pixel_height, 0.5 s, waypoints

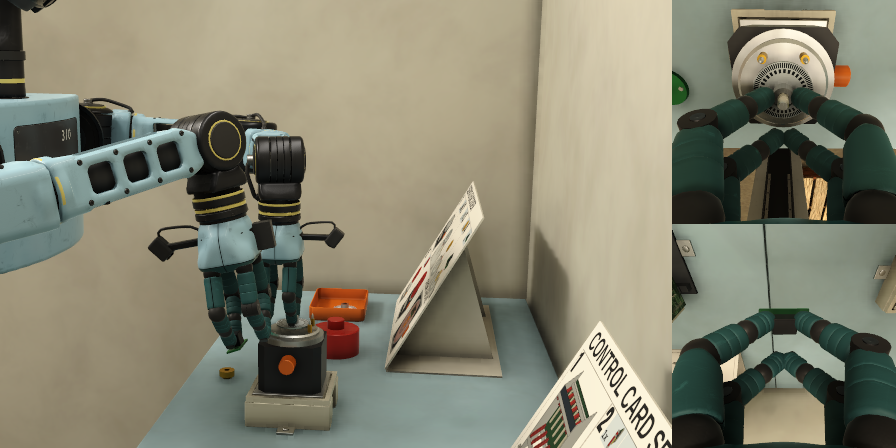R -99 312 970, 20 98 -3, 10 1 100, 12, tips 19 -13 130, 19 15 130, -19 5 130, -19 -5 130. L -76 362 1212, 1 100 -1, -10 -1 -99, 11, tips 19 13 131, 19 -14 130, -19 -6 129, -19 7 128. Base. Camera 513, 0 19 98, 100 -1 0

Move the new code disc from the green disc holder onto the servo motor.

R247330201500500500488t500516493i496475487m500478486r500522486 L278295175501500501529t500514500i500487500m500484502r500516502 B500500500
